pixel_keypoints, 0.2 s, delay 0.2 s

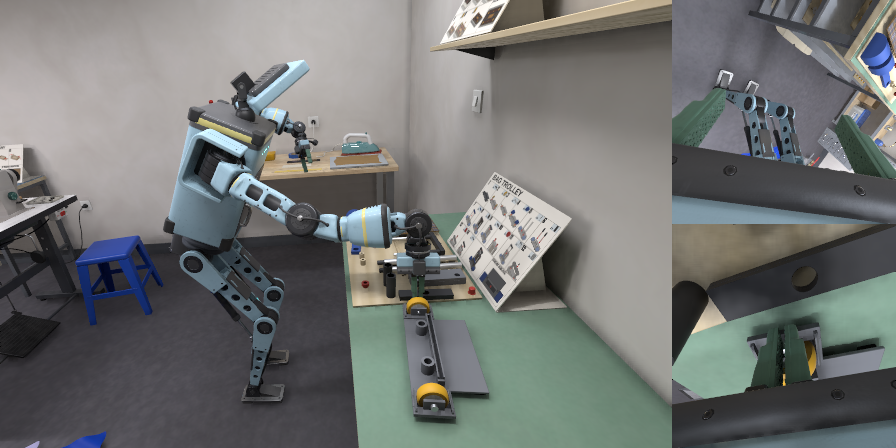R 225 201 955, 4 98 18, 99 -2 -13, 5. L -148 -306 1818, 26 95 -18, 26 -25 -93, 110. Base. Camera 1403, -7 -91 -40

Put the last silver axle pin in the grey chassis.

R580545498575607499587607498 B500500500
